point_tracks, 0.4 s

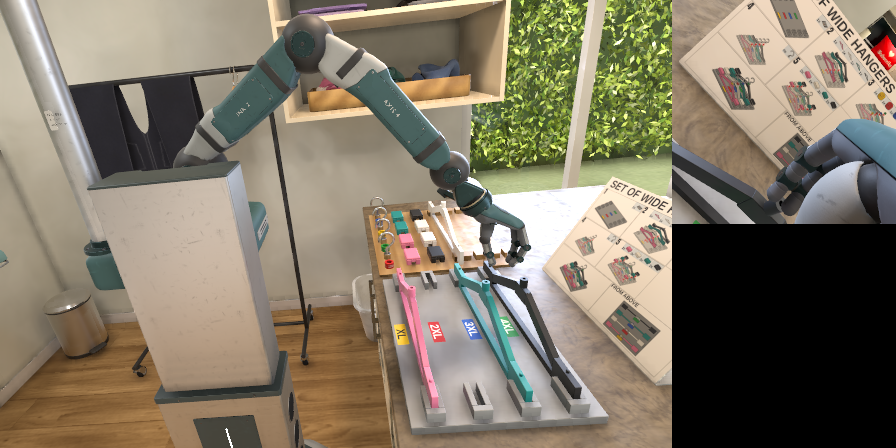R 358 76 805, 10 95 30, 99 -9 -5, 22, tips 15 29 125, 21 66 126, 4 66 126. Base. Camera 603, -10 -91 -39
0: (502.2, 204.6, 0.769)
1: (490.3, 258.7, 0.806)
2: (510.1, 257.1, 0.804)
3: (0.015, 0.029, 0.125)
4: (0.021, 0.066, 0.126)
5: (0.004, 0.066, 0.126)
base: (0.000, 0.000, 0.000)

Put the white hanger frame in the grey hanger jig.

0: (501.8, 204.7, 0.769)
1: (489.9, 258.8, 0.806)
2: (509.8, 257.2, 0.804)
base: (0.038, 0.000, 0.000)
